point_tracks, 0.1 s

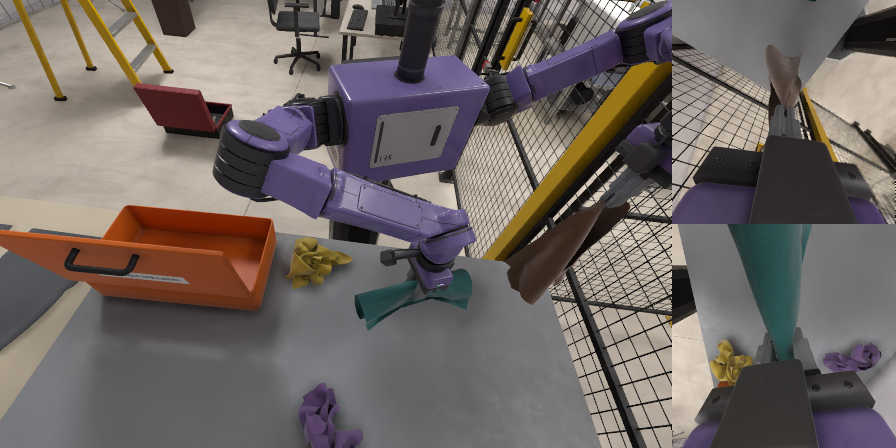R 177 142 684, -5 62 78, 25 77 -59, 27. L 492 -46 544, -5 62 78, -26 -77 59, 2. Base. Camera 1657, 4 -62 -78
0: (430.5, 258.4, 0.590)
1: (410.6, 277.9, 0.698)
2: (419.1, 296.6, 0.670)
10: (675.4, 140.8, 0.450)
11: (608.3, 192.6, 0.551)
12: (618.4, 201.7, 0.538)
base: (0.000, 0.000, 0.000)

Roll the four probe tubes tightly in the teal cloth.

0: (430.5, 257.9, 0.590)
1: (411.1, 278.6, 0.696)
2: (418.6, 295.0, 0.671)
10: (675.2, 140.5, 0.450)
11: (608.8, 192.8, 0.550)
12: (617.7, 200.9, 0.538)
base: (0.001, 0.000, -0.009)
